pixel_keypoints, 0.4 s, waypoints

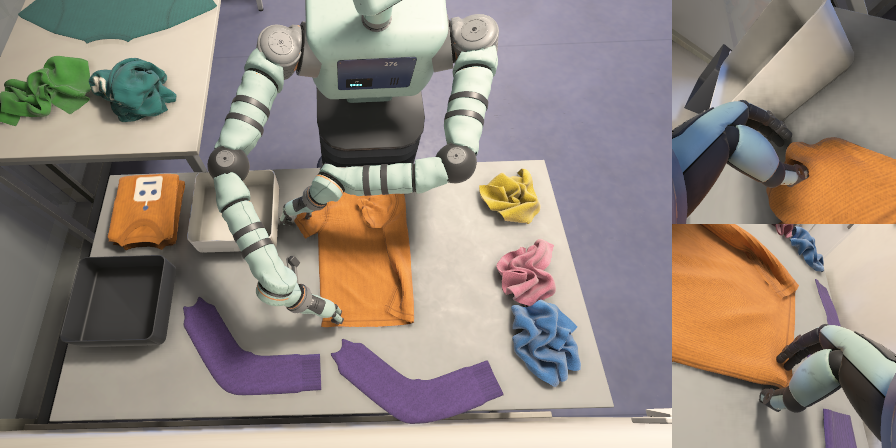R -26 222 1022, 3 42 91, 94 30 -17, 37, tips 13 15 104, 17 64 106, 3 64 105. L -104 -16 1135, 3 42 91, 98 -20 6, 36, tips 13 -15 105, 18 -64 105, 3 -64 105. Base. Camera 1797, -3 -42 -91

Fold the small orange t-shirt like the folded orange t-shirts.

R486614506477625506501638505t500500500i500500500m500500500 L456461507474488506451495506t500500500i500500500 B500500500
